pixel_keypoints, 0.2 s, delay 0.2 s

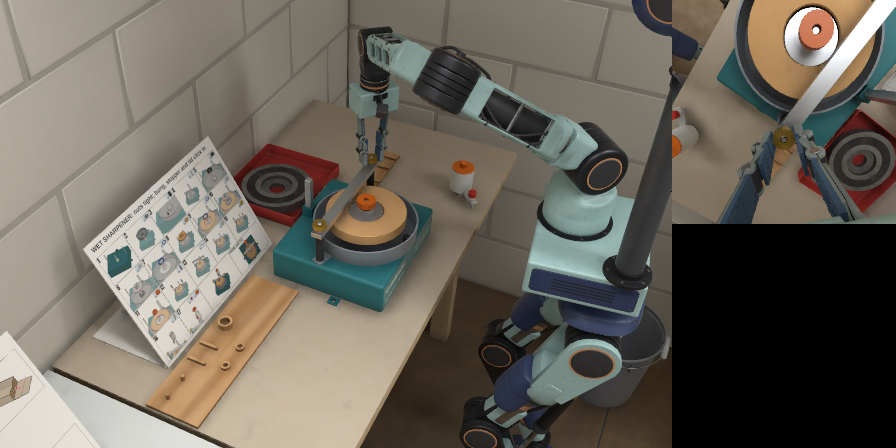R 82 -162 1831, -1 76 65, -90 27 -33, 28. Base. Camera 2032, 1 -76 -64

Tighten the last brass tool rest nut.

R536328500546389501522399498
